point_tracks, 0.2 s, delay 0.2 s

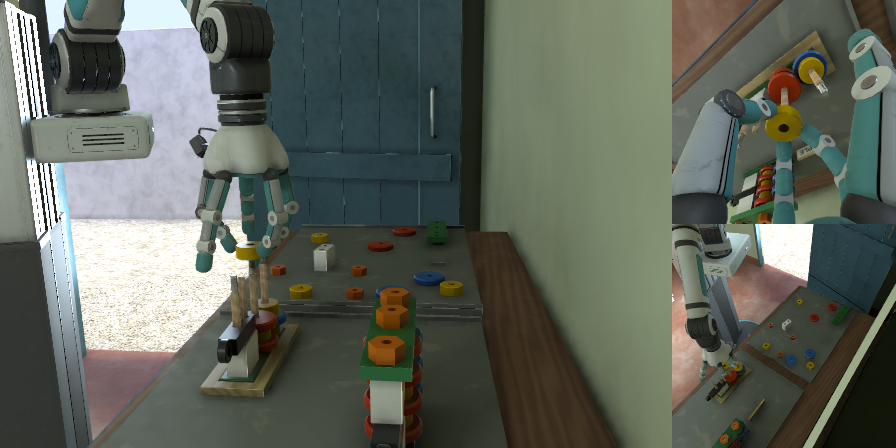R -108 24 792, 3 98 22, 99 0 -15, 34, tips 0 -25 145, 90 -29 145, 15 20 146, -14 20 146, -89 -29 145. Base. Camera 358, -3 -98 -22
0: (243.8, 146.7, 0.766)
1: (229.4, 241.7, 0.796)
2: (270.3, 241.9, 0.788)
3: (0.000, -0.025, 0.145)
4: (0.090, -0.029, 0.145)
5: (0.015, 0.020, 0.146)
6: (-0.014, 0.020, 0.146)
7: (-0.089, -0.029, 0.145)
base: (0.000, 0.000, 0.000)

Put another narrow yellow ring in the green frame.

0: (245.0, 175.3, 0.775)
1: (236.1, 268.3, 0.803)
2: (265.7, 268.7, 0.798)
3: (0.000, -0.019, 0.143)
4: (0.089, -0.029, 0.145)
5: (0.011, 0.015, 0.143)
6: (-0.011, 0.015, 0.143)
7: (-0.090, -0.029, 0.145)
